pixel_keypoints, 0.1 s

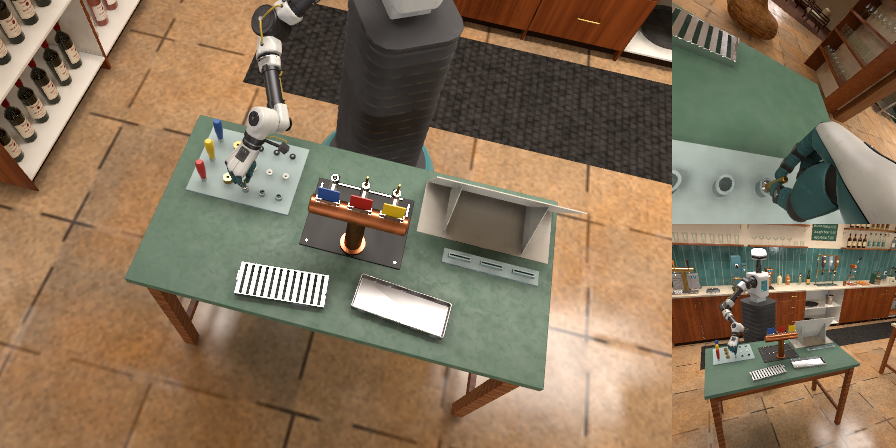R -287 -131 1736, -10 49 86, -63 64 -44, 0, tips 15 36 123, 16 54 124, 7 44 68, -9 40 61, -21 40 55. Base. Camera 1552, 6 -45 -89

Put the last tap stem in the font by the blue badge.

R406402499411431501405440498t501509497i502491496m500500498r500500499l500500499 B500500500
